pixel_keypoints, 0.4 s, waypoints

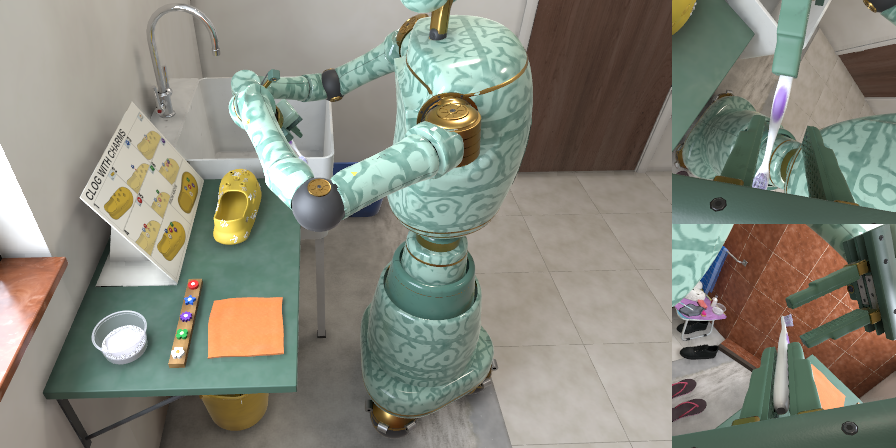R -131 -227 1332, 52 66 -54, -54 -24 -81, 9. L -107 -201 1276, 29 15 95, 76 -64 -13, 33. Base. Camera 939, 0 -77 -64

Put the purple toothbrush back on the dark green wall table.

R425322494451363492447358496 L438352518460372518455380515 B500500500
